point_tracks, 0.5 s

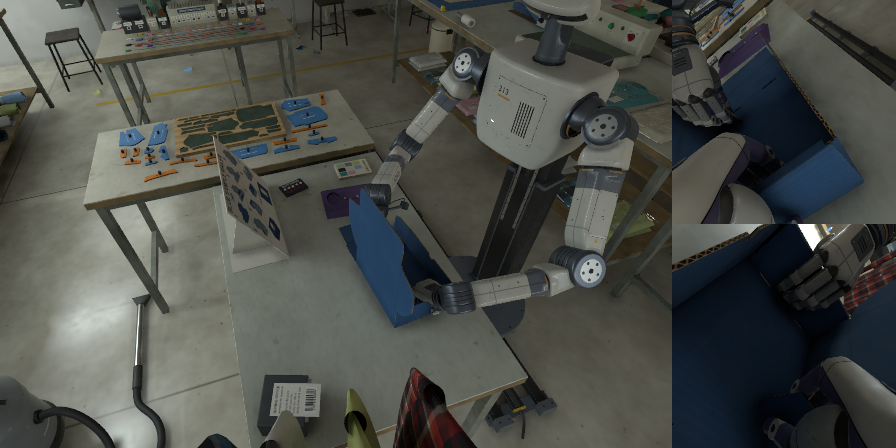R 124 124 1267, -27 74 61, 32 67 -67, 0, tips 23 45 122, 20 56 125, 3 45 121, -12 46 119, -23 51 108. L 271 241 1147, 3 70 71, 40 64 -65, 26, tips 15 -29 123, 21 -70 125, 4 -71 125, -12 -73 121, -28 -70 109. Base. Camera 1799, -4 -70 -71
0: (386.3, 234.4, 1.193)
1: (372.2, 259.1, 1.274)
2: (374.6, 263.6, 1.260)
3: (0.023, 0.045, 0.122)
4: (0.020, 0.056, 0.125)
5: (0.003, 0.045, 0.121)
6: (-0.012, 0.046, 0.119)
7: (-0.023, 0.051, 0.108)
10: (433.6, 280.9, 1.062)
11: (432.2, 311.7, 1.132)
12: (423.4, 299.3, 1.162)
13: (0.015, -0.029, 0.123)
14: (0.021, -0.070, 0.125)
15: (0.004, -0.071, 0.125)
16: (-0.012, -0.073, 0.121)
17: (-0.028, -0.070, 0.109)
base: (0.000, 0.000, 0.000)

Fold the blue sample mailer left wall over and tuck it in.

0: (385.6, 237.2, 1.201)
1: (372.2, 261.3, 1.283)
2: (374.6, 265.9, 1.269)
3: (0.022, 0.081, 0.099)
4: (0.019, 0.032, 0.114)
5: (0.004, 0.041, 0.119)
7: (-0.027, 0.052, 0.109)
10: (434.1, 282.8, 1.060)
11: (431.0, 311.2, 1.135)
12: (425.4, 303.4, 1.154)
13: (0.016, -0.043, 0.120)
14: (0.020, -0.056, 0.122)
15: (0.004, -0.063, 0.123)
16: (-0.012, -0.070, 0.121)
17: (-0.028, -0.066, 0.109)
